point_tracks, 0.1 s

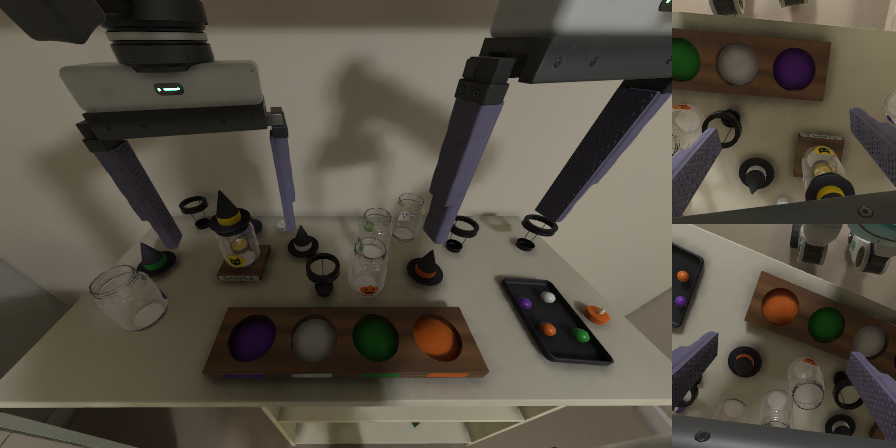R 163 -8 225, 0 77 63, -97 15 -18, 128. L -128 3 279, 0 78 63, -97 15 -18, 128. Base. Head -13 39. Camera 1326, 0 -78 -63
0: (580.1, 71.3, 0.149)
1: (556.6, 205.2, 0.238)
2: (431.7, 226.4, 0.212)
10: (193.4, 124.0, 0.203)
11: (166.2, 234.8, 0.266)
12: (291.7, 217.0, 0.293)
base: (0.000, 0.000, 0.000)
head: (-0.232, 0.684)

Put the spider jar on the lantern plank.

0: (579.5, 72.9, 0.150)
1: (556.2, 205.6, 0.239)
2: (432.1, 226.5, 0.213)
10: (195.7, 123.3, 0.205)
11: (168.0, 233.7, 0.267)
12: (292.7, 216.1, 0.294)
base: (0.000, 0.000, -0.059)
